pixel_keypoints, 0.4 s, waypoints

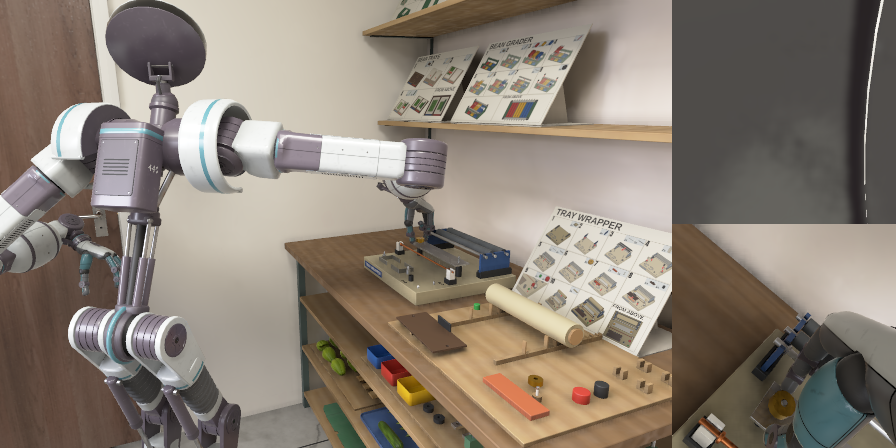R 298 46 1723, 2 97 24, 85 -14 51, 22, tips 21 29 153, 22 88 154, 9 55 92. L -760 203 1564, 19 96 -20, -98 20 7, 93, tips 21 -1 153, 30 -115 154, 6 -115 154. Base. Camera 1397, -2 -97 -24

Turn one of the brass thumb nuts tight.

R580471484576522486583519483t500500500i501498500m500500500 L264538500250596500284586500t500500500i500500500m500500500 B500500500
